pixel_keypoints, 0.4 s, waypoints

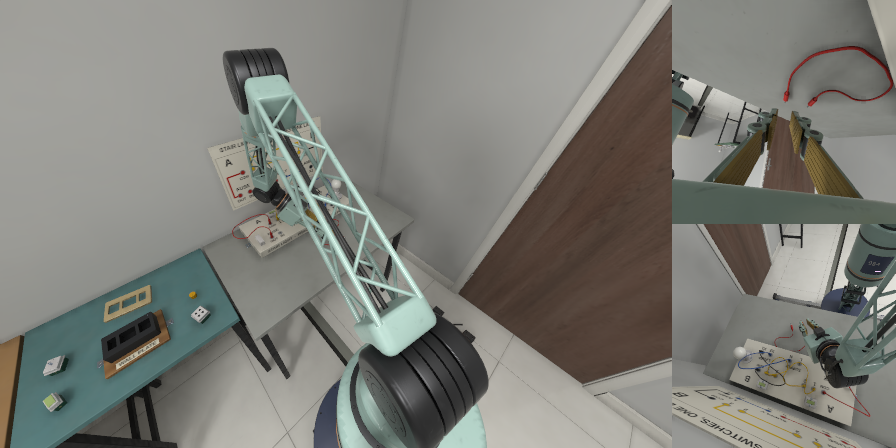R -30 47 1036, 77 56 31, 20 -67 72, 26. Base. Camera 1631, 0 -72 -69

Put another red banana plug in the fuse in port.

R477507533495532533498522532 B500500500
